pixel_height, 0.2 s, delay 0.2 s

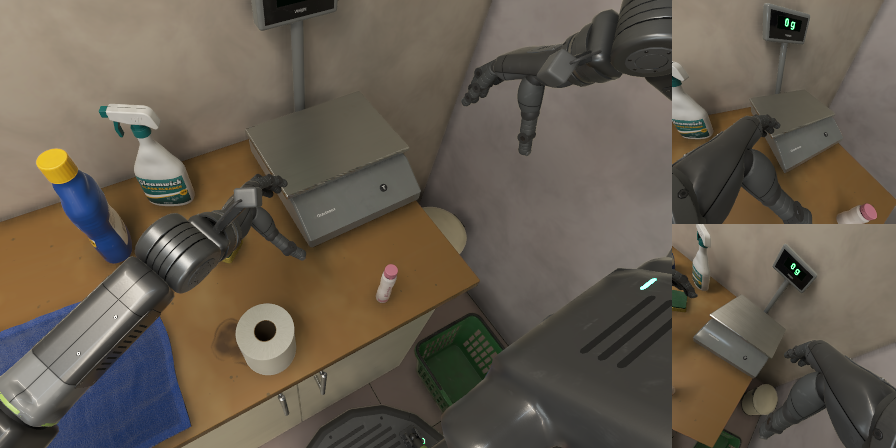R 253 402 458, 0 100 0, -50 0 87, 96, tips 15 -12 123, 21 106 124, 4 106 125, -13 107 122, -28 104 102. L -47 546 377, 68 71 19, 28 -1 -96, 96, tips 17 23 117, 21 -117 117, 4 -117 118, -13 -118 115, -28 -112 96. Camera 738, 4 83 56, 100 -5 0

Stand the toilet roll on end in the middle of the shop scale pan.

R496120337 L280232189500506500500t498504498i500496497m500496498r500496498l499495495
